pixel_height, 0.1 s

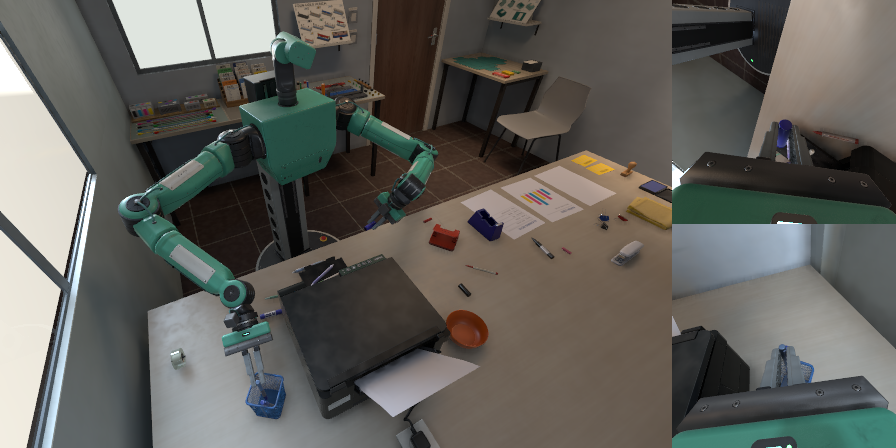R -201 756 299, 30 50 -81, -94 1 -35, 9. L 124 775 867, -56 83 5, 55 42 -72, 17. Base. Camera 927, -1 67 75, 100 2 0

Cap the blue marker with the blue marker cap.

R259382147500500500499 L372223152500500500491 B500500500
